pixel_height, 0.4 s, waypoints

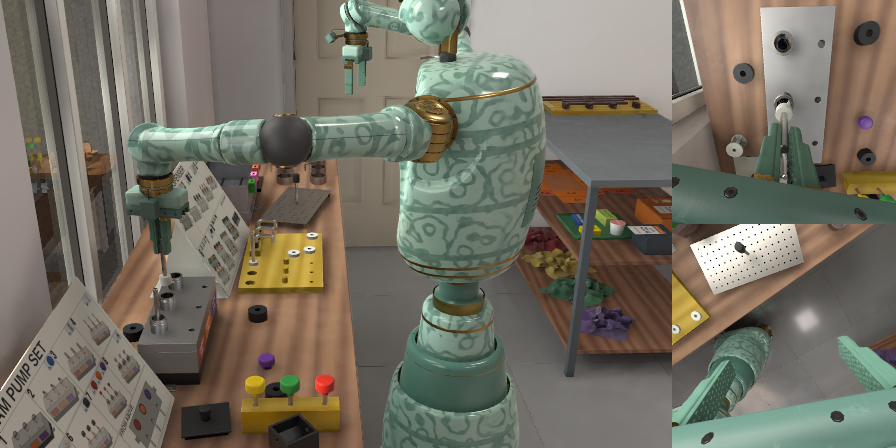R 56 442 2169, 0 100 0, 33 0 95, 110. L -347 597 1359, 0 100 0, 98 0 -22, 8. Base. Camera 807, 0 37 93, 100 0 0

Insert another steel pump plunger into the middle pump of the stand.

R355085365 L161250202500500500492 B500500500
